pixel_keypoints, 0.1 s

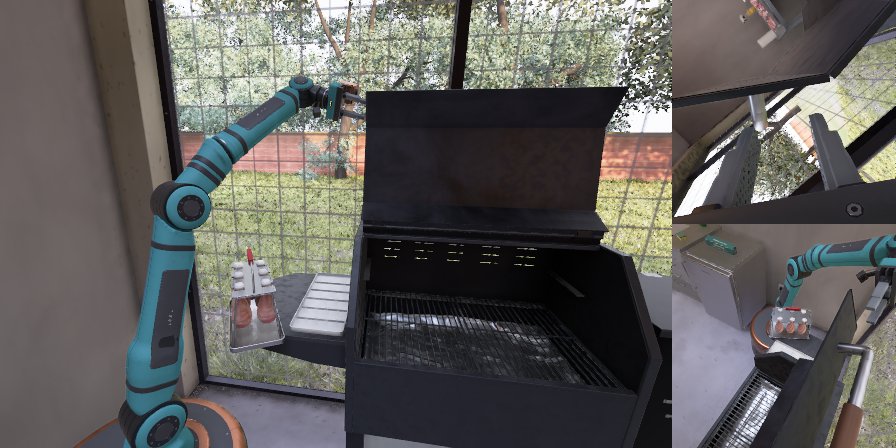R 90 -379 999, 93 32 -16, -14 73 67, 40. Base. Camera 1380, 1 -96 -26

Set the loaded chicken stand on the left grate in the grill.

R480320476515331493508356490 B500500500
